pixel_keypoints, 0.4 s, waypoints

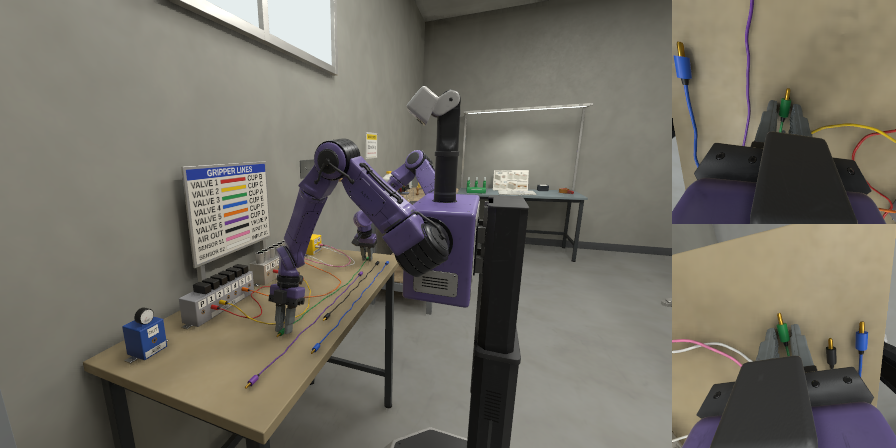R 150 161 1581, 13 89 44, 91 7 -40, 21. L -152 304 968, -9 100 -2, -90 -7 43, 21. Base. Camera 521, -2 -98 -22

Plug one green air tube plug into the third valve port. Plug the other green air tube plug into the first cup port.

R528516500528548497532549503 L451592500445652496450654505 B500500500
